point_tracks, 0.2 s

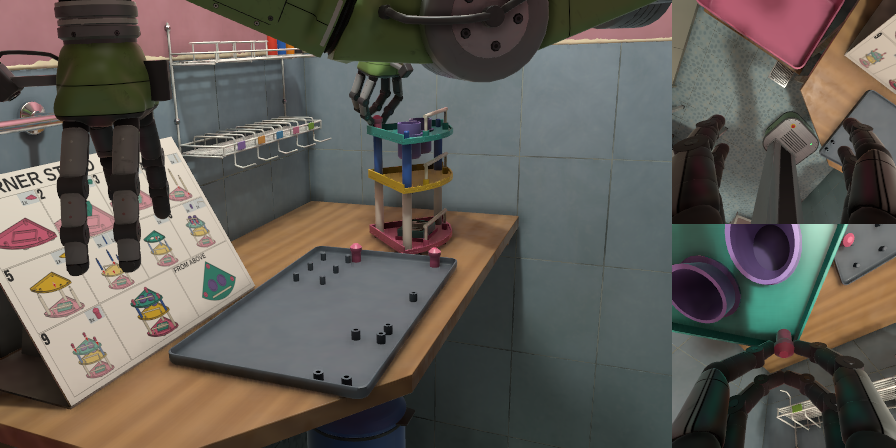R 77 -229 1351, -13 86 50, -82 19 -54, 16, tips 18 -15 145, 18 16 145, -18 5 142, -18 -5 142. L -176 3 535, 4 96 27, -10 -27 96, 126, tips 18 74 147, 18 -74 147, -18 -74 147, -18 74 147. Base. Camera 409, -4 -96 -27
0: (381.1, 58.3, 1.292)
1: (378.1, 113.6, 1.361)
2: (364.6, 115.2, 1.342)
3: (0.018, -0.015, 0.145)
4: (0.018, 0.016, 0.145)
5: (-0.018, 0.005, 0.142)
6: (-0.018, -0.005, 0.142)
10: (104.9, 79.6, 0.502)
11: (140.6, 205.6, 0.605)
12: (102.3, 254.3, 0.465)
13: (0.018, 0.074, 0.147)
14: (0.018, -0.074, 0.147)
15: (-0.018, -0.074, 0.147)
16: (-0.018, 0.074, 0.147)
base: (0.000, 0.000, 0.000)

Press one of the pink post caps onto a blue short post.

0: (381.5, 62.4, 1.294)
1: (375.8, 118.0, 1.358)
2: (368.0, 118.9, 1.347)
3: (0.019, 0.009, 0.133)
4: (0.018, -0.018, 0.127)
5: (-0.018, -0.016, 0.129)
6: (-0.018, 0.016, 0.129)
10: (104.6, 79.3, 0.504)
11: (140.4, 205.1, 0.606)
12: (102.1, 253.3, 0.466)
